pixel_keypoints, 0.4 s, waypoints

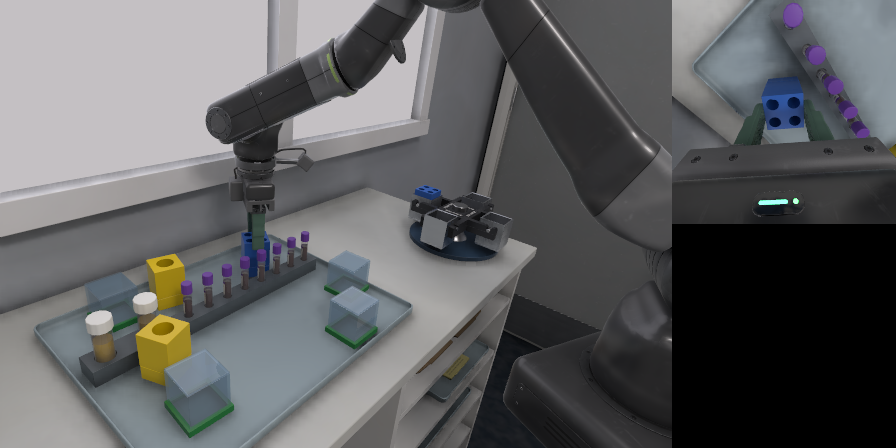R -148 23 796, -8 91 42, 31 42 -85, 45. Base. Camera 1264, 8 -90 -42

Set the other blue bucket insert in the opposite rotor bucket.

R430357462427449460433466469 B500500500
